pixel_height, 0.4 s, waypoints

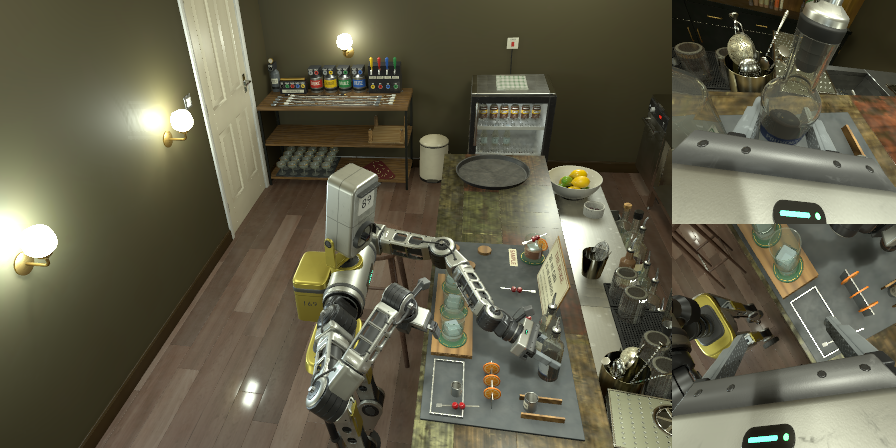R 136 1027 1063, 27 87 42, 84 0 -54, 110. L 529 1160 1049, 82 37 -43, -46 0 -89, 54. Base. Camera 1249, -4 54 84, 100 8 0

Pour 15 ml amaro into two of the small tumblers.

L556354096500500500490 B500500500
